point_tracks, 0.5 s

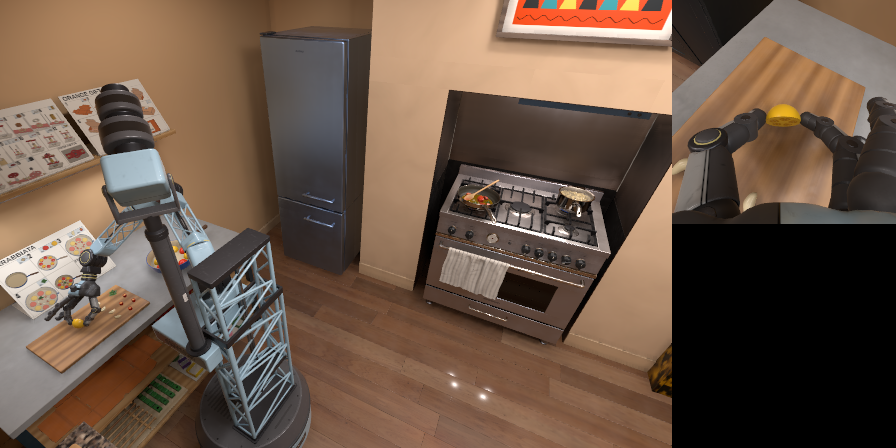R -1146 430 1525, -8 97 -23, -100 -9 -3, 44, tips 0 -36 176, 30 111 167, 0 32 178, -30 111 168. Base. Camera 1288, 0 -82 -57
0: (84.3, 292.1, 1.553)
1: (85.1, 320.1, 1.526)
2: (70.4, 318.9, 1.525)
3: (0.000, -0.036, 0.176)
4: (0.030, 0.111, 0.167)
5: (0.000, 0.032, 0.178)
6: (-0.030, 0.111, 0.168)
base: (0.000, 0.000, 0.000)

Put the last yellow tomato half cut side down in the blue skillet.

0: (90.4, 288.3, 1.598)
1: (89.2, 315.1, 1.564)
2: (77.9, 314.6, 1.561)
3: (0.000, -0.033, 0.175)
5: (0.000, 0.026, 0.177)
6: (-0.030, 0.116, 0.164)
